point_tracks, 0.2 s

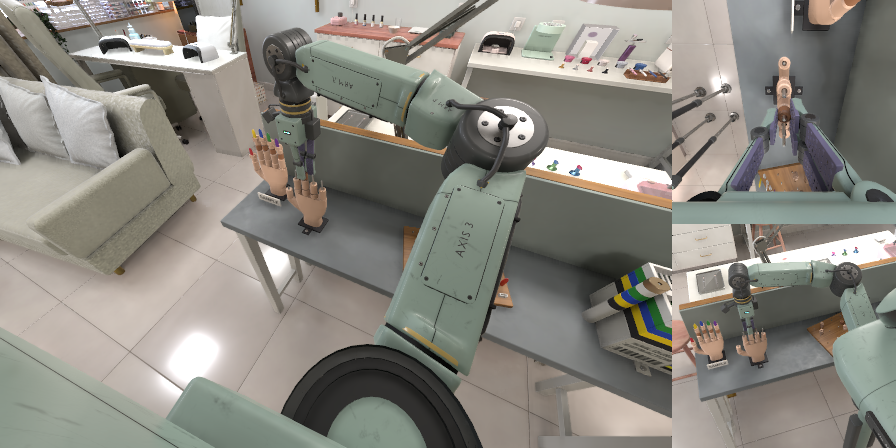R -81 -136 610, 0 66 75, 43 -68 59, 15. Base. Camera 566, 0 -66 -75
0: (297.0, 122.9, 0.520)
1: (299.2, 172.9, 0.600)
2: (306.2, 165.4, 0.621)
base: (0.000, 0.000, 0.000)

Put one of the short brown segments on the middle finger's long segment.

0: (297.1, 123.4, 0.521)
1: (298.2, 174.3, 0.598)
2: (307.3, 164.6, 0.624)
